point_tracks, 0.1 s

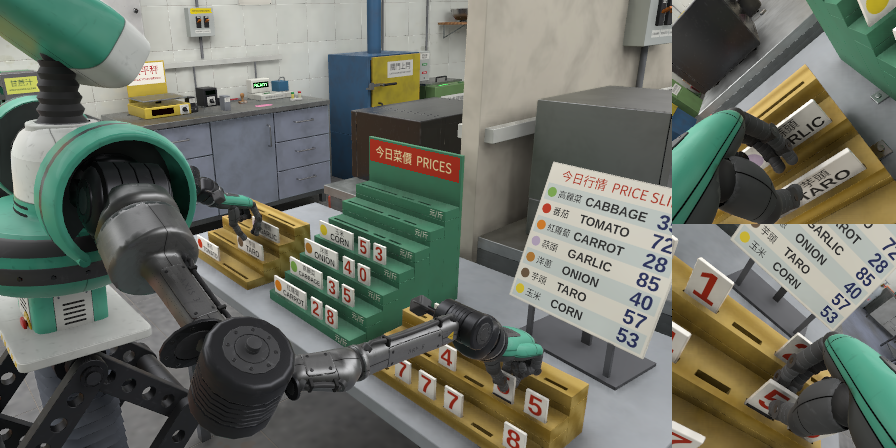R 278 256 918, 19 87 46, 76 -43 50, 2, tips 15 39 125, 24 56 126, 7 56 125, -10 40 64, -21 39 57. L -234 25 1513, 18 87 46, -76 42 -49, 19, tips 15 -30 124, 24 -64 125, 6 -64 126, -10 -40 66, -21 -39 60. Base. Camera 662, -3 -94 -35
0: (501.9, 322.3, 0.863)
1: (501.5, 384.0, 0.913)
2: (509.6, 376.4, 0.924)
3: (0.015, 0.039, 0.125)
4: (0.024, 0.056, 0.126)
5: (0.007, 0.056, 0.125)
6: (-0.010, 0.040, 0.064)
7: (-0.021, 0.039, 0.057)
10: (236.3, 192.2, 1.458)
11: (241.9, 235.2, 1.504)
12: (254.0, 229.1, 1.523)
13: (0.015, -0.030, 0.124)
14: (0.024, -0.064, 0.125)
15: (0.006, -0.064, 0.126)
16: (-0.010, -0.040, 0.066)
17: (-0.021, -0.039, 0.060)
base: (0.000, 0.000, 0.000)

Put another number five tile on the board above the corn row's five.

0: (503.5, 303.4, 0.852)
1: (503.5, 366.6, 0.902)
2: (511.0, 359.7, 0.912)
3: (0.017, 0.052, 0.121)
4: (0.023, 0.049, 0.123)
5: (0.005, 0.050, 0.123)
6: (-0.010, 0.040, 0.061)
7: (-0.020, 0.040, 0.055)
10: (236.2, 192.1, 1.458)
11: (241.8, 235.2, 1.504)
12: (253.9, 229.0, 1.523)
